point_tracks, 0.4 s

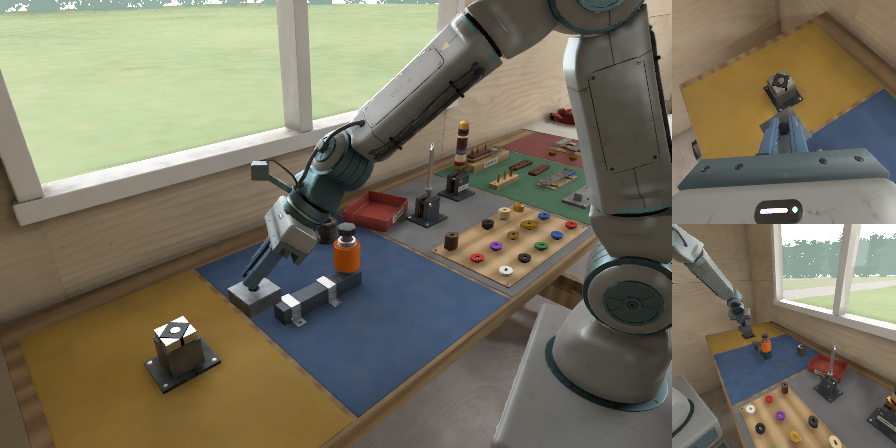R -128 80 683, -62 76 21, -24 -44 86, 13. Base. Camera 1381, -2 -89 -46
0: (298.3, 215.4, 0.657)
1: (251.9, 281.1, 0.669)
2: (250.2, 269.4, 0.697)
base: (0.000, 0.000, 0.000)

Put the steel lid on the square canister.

0: (268.8, 222.5, 0.638)
1: (220.8, 286.0, 0.658)
2: (221.2, 278.4, 0.675)
